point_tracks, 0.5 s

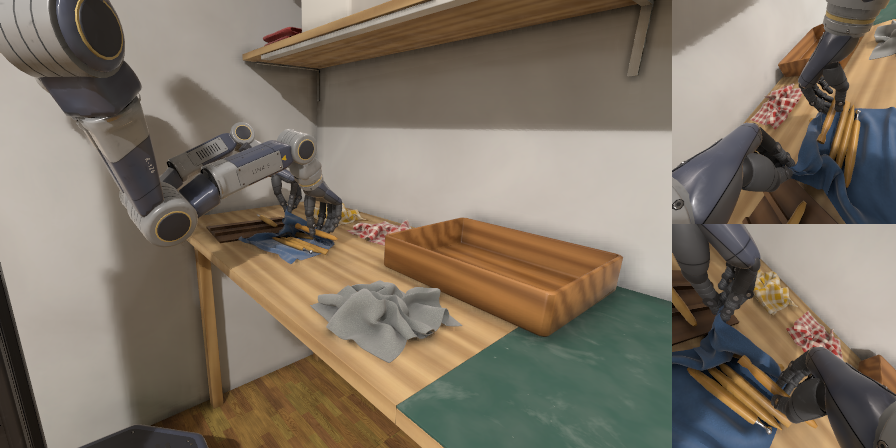R -50 14 920, -10 97 24, 60 -13 79, 7, tips 17 35 125, 21 59 126, 4 56 125, -12 54 121, -28 53 110. L -138 -46 1032, 7 98 17, -100 8 -4, 0, tips 13 -43 124, 22 -51 126, 4 -51 125, -13 -47 122, -28 -49 109. Base. Camera 1070, 1 -96 -27
0: (320.1, 182.2, 0.891)
1: (312.2, 229.4, 0.909)
2: (319.1, 227.9, 0.931)
3: (0.017, 0.035, 0.125)
4: (0.021, 0.059, 0.126)
5: (0.004, 0.056, 0.125)
6: (-0.012, 0.054, 0.121)
7: (-0.028, 0.053, 0.110)
10: (283.1, 164.8, 1.013)
11: (283.6, 207.3, 1.032)
12: (290.5, 206.7, 1.033)
13: (0.013, -0.043, 0.124)
14: (0.022, -0.051, 0.126)
15: (0.004, -0.051, 0.125)
16: (-0.013, -0.047, 0.122)
17: (-0.028, -0.049, 0.109)
base: (0.000, 0.000, 0.000)

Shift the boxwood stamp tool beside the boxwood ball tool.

0: (321.7, 182.3, 0.885)
1: (315.1, 229.6, 0.907)
2: (320.2, 228.4, 0.923)
3: (0.017, 0.057, 0.117)
4: (0.020, 0.045, 0.121)
5: (0.004, 0.051, 0.123)
6: (-0.012, 0.052, 0.120)
10: (282.6, 165.1, 1.013)
11: (283.0, 207.5, 1.033)
12: (290.0, 207.0, 1.034)
13: (0.020, -0.077, 0.106)
14: (0.019, -0.030, 0.116)
15: (0.005, -0.042, 0.120)
16: (-0.013, -0.046, 0.122)
